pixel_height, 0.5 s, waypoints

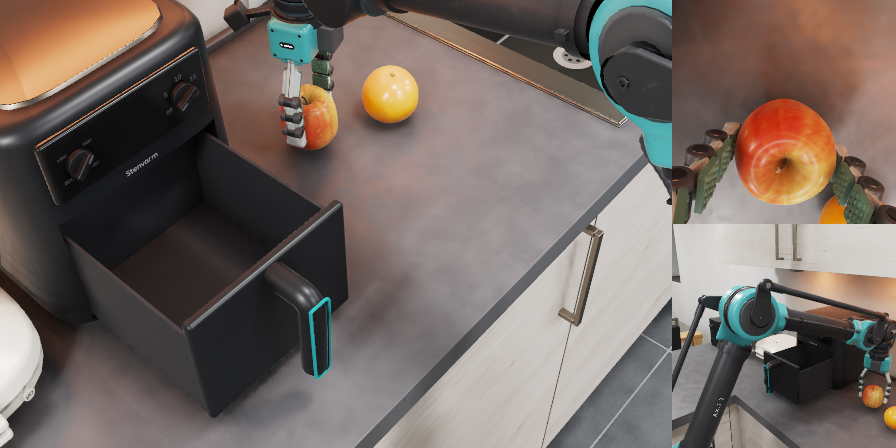R -70 765 896, 0 100 0, 38 0 92, 72. Camera 819, -3 74 68, 100 5 0

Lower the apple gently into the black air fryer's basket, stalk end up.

R330104164500520500496
